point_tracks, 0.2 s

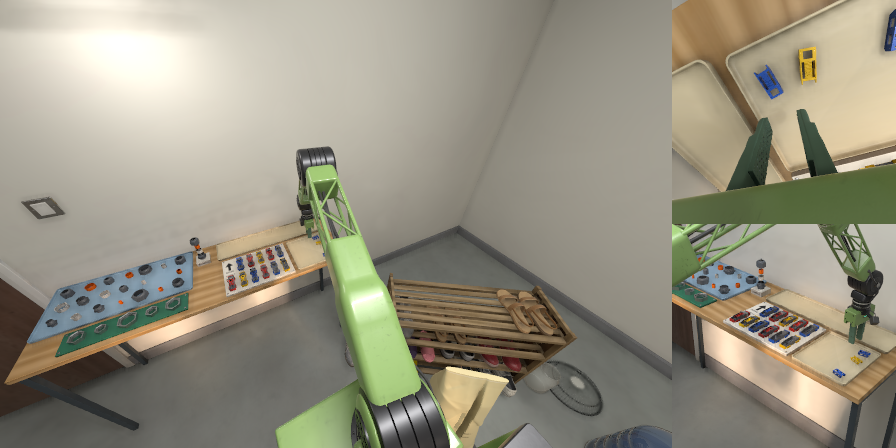R -164 69 1360, 0 79 61, 34 58 -74, 33. Base. Camera 931, 0 -79 -61
0: (306.6, 218.5, 1.287)
1: (306.9, 231.7, 1.380)
2: (309.1, 237.1, 1.341)
base: (0.000, 0.000, 0.000)

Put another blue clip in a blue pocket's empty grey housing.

0: (312.2, 217.9, 1.309)
1: (311.4, 231.3, 1.400)
2: (315.5, 236.0, 1.364)
